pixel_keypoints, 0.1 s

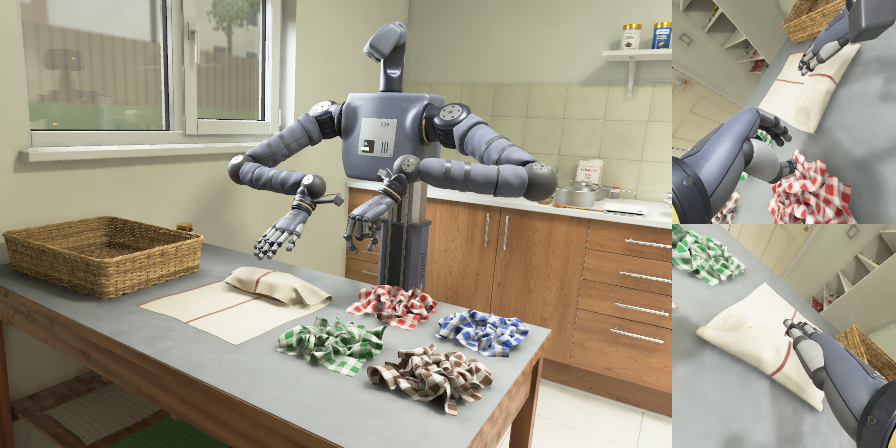R -126 97 1380, -8 99 15, -56 8 -82, 29, tips 55 104 75, 27 143 97, 4 153 101, -17 144 97, -40 123 85. L 67 57 1266, -4 98 20, 92 -4 38, 27, tips 15 -26 124, 24 -67 126, 6 -68 126, -10 -40 66, -22 -40 60. Base. Camera 463, 4 -98 -21

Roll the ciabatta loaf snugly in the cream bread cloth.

R452483492454548489444550493t500500500i500500500m500500500r500500500l500500501 L534470522541537524522540521t500500500i500501500m500499500r500500500l500500500 B500500500
